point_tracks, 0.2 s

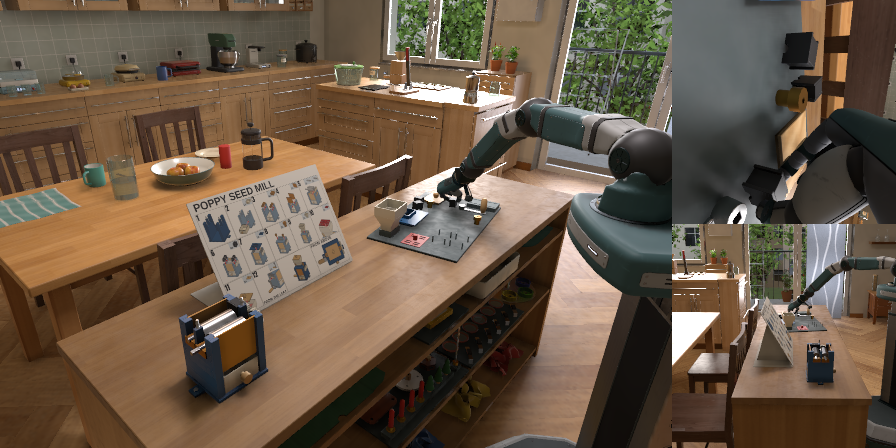R 432 -91 1742, 43 44 78, -85 -10 52, 10, tips 15 28 124, 15 62 126, 7 44 74. Base. Camera 1474, 1 -91 -42
0: (443.6, 181.9, 1.648)
1: (455.7, 198.8, 1.734)
2: (447.8, 198.2, 1.750)
3: (0.015, 0.028, 0.124)
4: (0.015, 0.062, 0.126)
5: (0.007, 0.044, 0.074)
base: (0.000, 0.000, 0.000)

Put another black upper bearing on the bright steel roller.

0: (443.6, 181.4, 1.647)
1: (454.5, 198.2, 1.736)
2: (449.2, 197.9, 1.746)
3: (0.016, 0.040, 0.121)
4: (0.016, 0.052, 0.122)
5: (0.007, 0.043, 0.071)
